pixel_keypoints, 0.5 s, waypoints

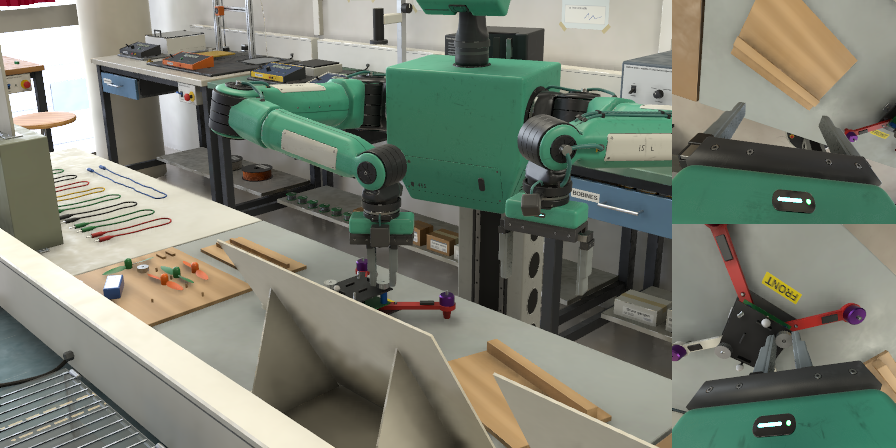R 85 99 1523, 4 94 33, 99 1 -15, 24. L 312 80 1270, 4 94 33, -79 -17 58, 110. Base. Camera 680, -4 -94 -33

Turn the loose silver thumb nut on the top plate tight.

R544486500543574509549585491 L708464500666564500746591500 B500500500
